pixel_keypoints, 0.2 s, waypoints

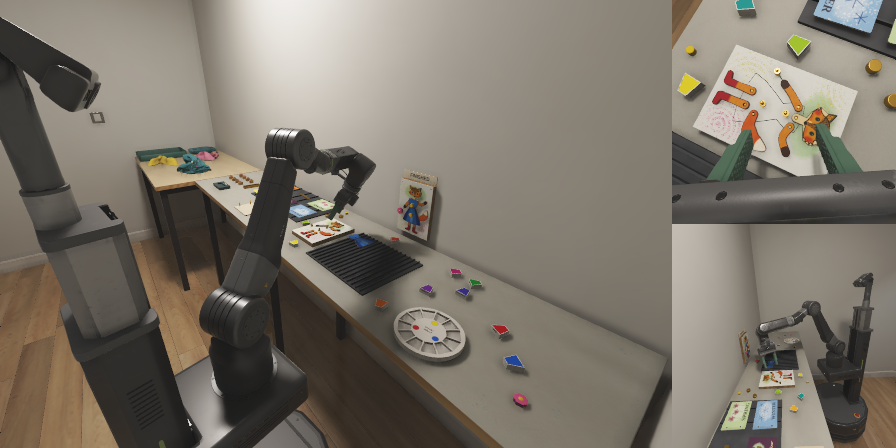R -3 -42 1209, -45 71 54, 41 -37 84, 66. Base. Camera 1342, -1 -91 -40

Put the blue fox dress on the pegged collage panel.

R519452474500491486511481481 B500500500
